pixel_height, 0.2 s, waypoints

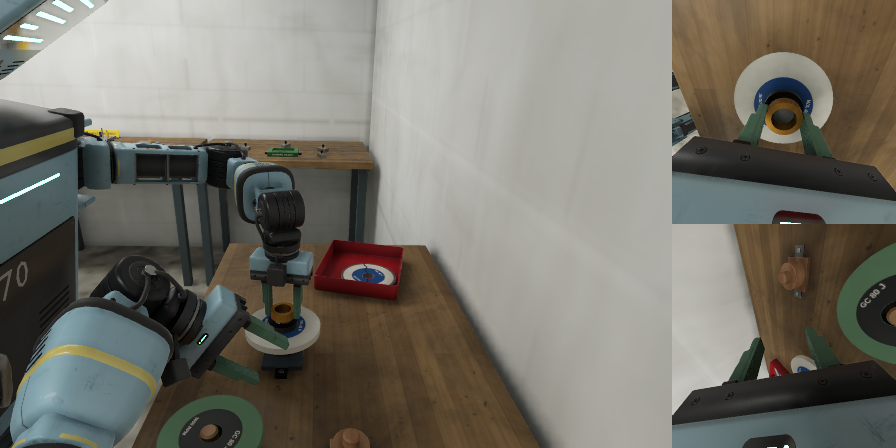R -90 406 485, 72 65 24, -61 76 -21, 59. L -91 464 699, 0 100 -1, 99 0 -16, 46. Camera 572, 1 37 93, 100 -3 0

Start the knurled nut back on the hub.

R264358166 L282311103500500500489
